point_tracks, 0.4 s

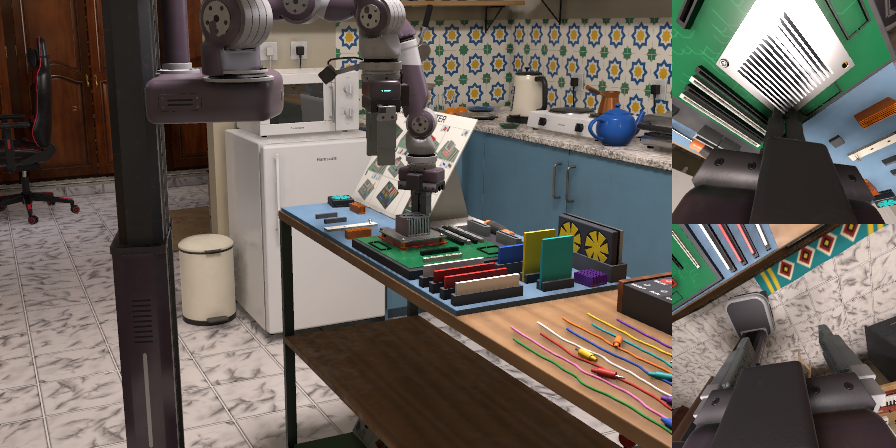R 75 -119 1401, 1 97 24, 13 23 -96, 94. L 194 -7 1898, 2 97 24, -85 -11 51, 8. Base. Camera 512, -1 -97 -24
0: (379.6, 79.8, 1.373)
1: (373.5, 147.1, 1.456)
2: (385.9, 157.5, 1.346)
10: (420.5, 167.8, 1.869)
11: (414.8, 219.2, 1.905)
12: (425.7, 220.5, 1.891)
base: (0.000, 0.000, 0.000)

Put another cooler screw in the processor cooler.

0: (379.5, 79.8, 1.373)
1: (373.6, 147.2, 1.456)
2: (385.9, 157.5, 1.346)
10: (420.1, 167.7, 1.869)
11: (414.4, 218.0, 1.915)
12: (425.4, 221.6, 1.879)
